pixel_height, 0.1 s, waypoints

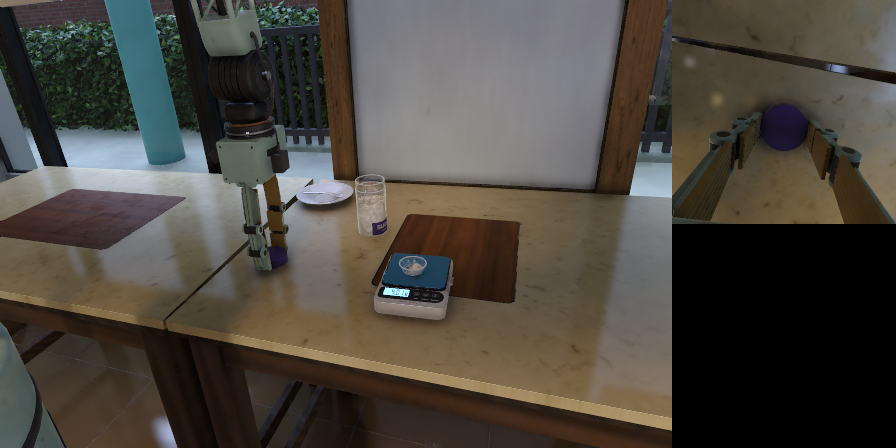R -172 448 835, 0 100 0, 32 0 95, 65. Camera 476, -4 43 90, 100 9 0

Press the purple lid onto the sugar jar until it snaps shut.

R273233058501500500490
